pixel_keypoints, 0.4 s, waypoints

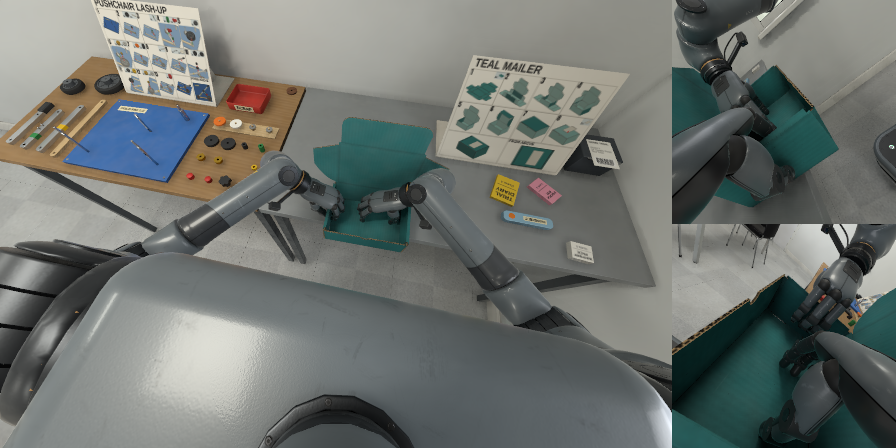R 129 -17 708, -1 41 91, -98 -19 8, 70, tips 17 2 123, 27 89 125, 6 88 124, -16 90 121. L -22 -29 695, 12 43 89, -98 -12 18, 4, tips 17 -39 121, 25 -59 123, 6 -60 123, -14 -60 120. Base. Head 12 66. Camera 1455, 0 -41 -91

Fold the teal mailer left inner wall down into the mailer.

R546466521553498517528491517t500502500i500501500m500502501r500500500 L489452503491483503496483506t500501500i500499500m500499500r500499500 B500500500
